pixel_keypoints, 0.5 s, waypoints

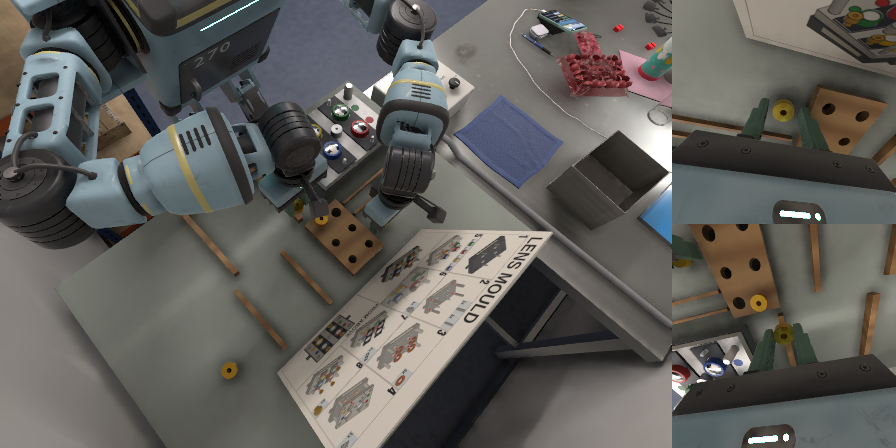R -76 -38 674, -6 40 92, -72 62 -31, 26. L 102 -7 759, -6 39 92, -71 63 -31, 41. Base. Camera 712, 6 -39 -92

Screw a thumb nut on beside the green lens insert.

R457420500467460498453478502 L558452491540499497552484487 B500500500
